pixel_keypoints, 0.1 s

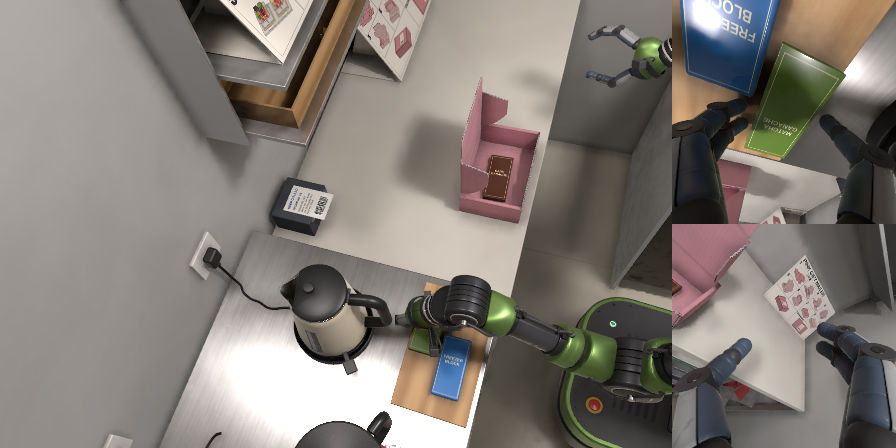R 597 -389 1359, -77 -23 59, -11 -87 -48, 72, tips 0 -45 146, 12 44 147, -12 44 147. L 201 214 1272, 16 32 93, -99 5 15, 80, tips 0 49 145, 12 -48 146, -12 -48 147. Base. Camera 1386, -16 -44 -88

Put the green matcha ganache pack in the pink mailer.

R812253500754275499758219501t500500500i500500500m500500500 L592632503573647502610646505t500488500i500514501m500511500 B500500500
